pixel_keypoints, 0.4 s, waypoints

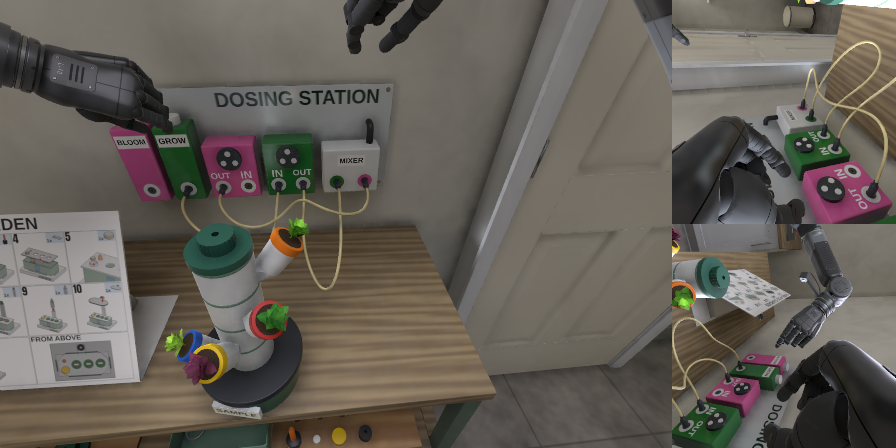R 42 -211 353, -27 19 94, -93 21 -31, 13, tips 15 27 125, 15 66 125, 6 44 74, -10 40 66, -21 39 60. L -281 -148 467, 6 9 99, -100 -4 6, 13, tips 15 -27 124, 15 -66 125, 6 -44 74, -10 -40 66, -22 -39 59. Base. Head 0 33. Camera 549, 0 -79 -61

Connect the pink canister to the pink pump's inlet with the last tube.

R597094469547218477524219480t500500500i500500500m500500500r500500500l501500499 L250291501309355500327355501t500500500i500500500m500500500r500500500l501500500 B500500500
